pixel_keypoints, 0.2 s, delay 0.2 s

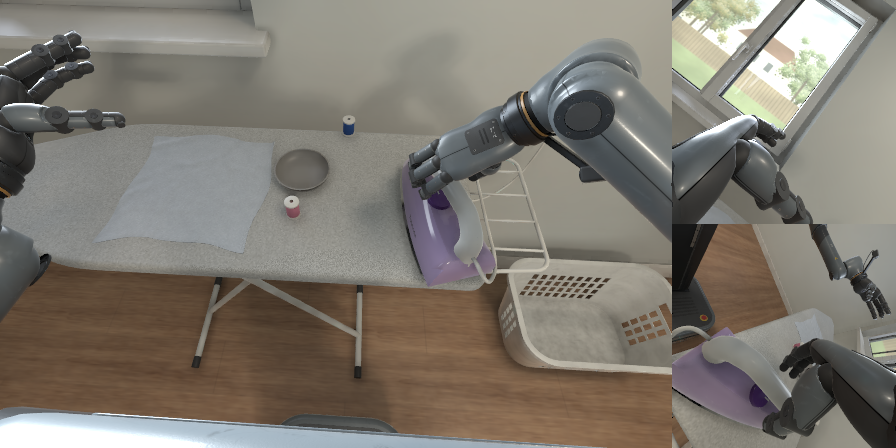R 178 -67 546, 4 20 98, -97 25 -1, 66, tips 17 6 124, 27 88 125, 6 89 124, -16 89 121. L -298 -173 426, 81 -44 38, 53 83 -18, 96, tips 17 13 122, 29 -106 124, 6 -107 125, -18 -107 121. Camera 1431, 0 -56 -83

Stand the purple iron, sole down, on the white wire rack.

R632397538634429530581450530t500499500i500501500m500500500r500500500 L144336499
